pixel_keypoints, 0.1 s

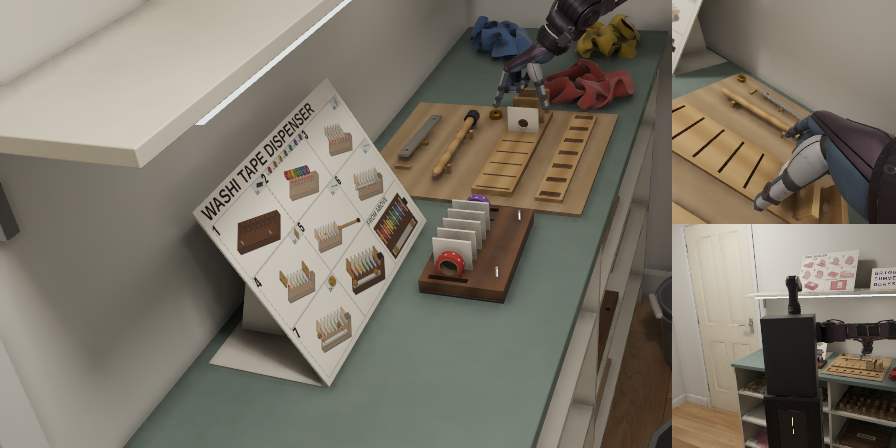R 347 -228 1582, 2 95 32, -91 -12 41, 56, tips 12 -8 104, 13 84 105, 6 37 62, -8 34 55, -18 33 50. Base. Camera 785, -14 -84 -53

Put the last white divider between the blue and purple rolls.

R687216512705313511663309513t500500500i499503499m500500500r500500500l500500499
